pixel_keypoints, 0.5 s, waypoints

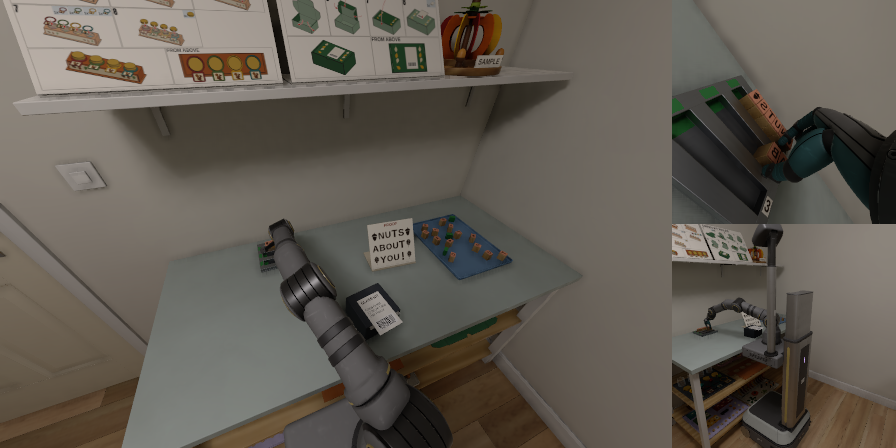R -195 81 923, 11 66 74, -35 -67 66, 22, tips 13 13 105, 13 58 106, 6 38 53. Base. Camera 677, 0 -79 -62

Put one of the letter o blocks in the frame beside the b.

R487460404492503412491494407t501505499i500503500m500499509 B500500500
